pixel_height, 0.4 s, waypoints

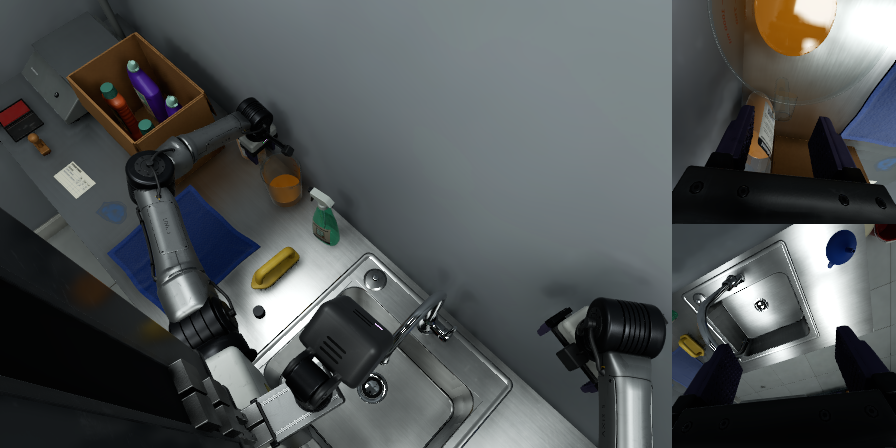R 360 836 163, 0 100 0, 51 0 -86, 94. L -247 1217 822, -6 100 6, -68 0 -73, 56. Base. Camera 1386, -2 90 43, 100 2 0

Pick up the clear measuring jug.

R570353550 L261158109500499500500 B500500500
